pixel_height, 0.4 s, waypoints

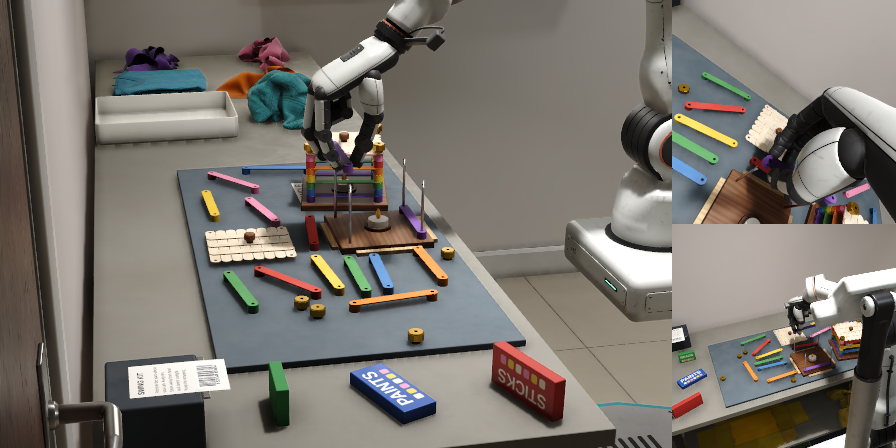R 14 543 1727, 0 100 0, -98 -1 -20, 11, tips 21 49 176, 34 81 178, 9 82 177, -14 60 80, -31 59 72. Base. Camera 711, 0 36 93, 100 0 0

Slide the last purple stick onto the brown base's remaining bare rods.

R348165153501501499489t502519494i498491497m499491496r500500500l501500500 B500500500
